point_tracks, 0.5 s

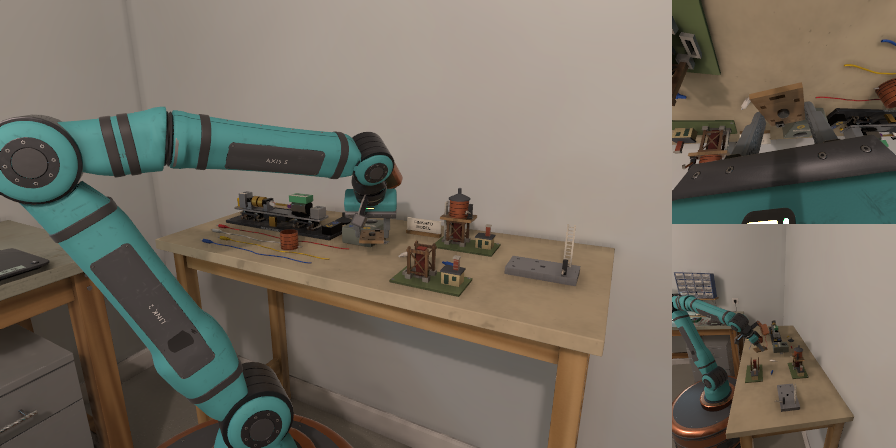R 85 18 1044, 9 65 75, -99 0 13, 55. Camera 396, -3 -96 -28
0: (369.3, 194.8, 0.954)
1: (387.2, 230.6, 1.040)
2: (355.2, 230.5, 1.049)

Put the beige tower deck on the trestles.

0: (366.3, 190.7, 0.943)
1: (392.8, 229.4, 1.010)
2: (366.9, 226.1, 1.042)
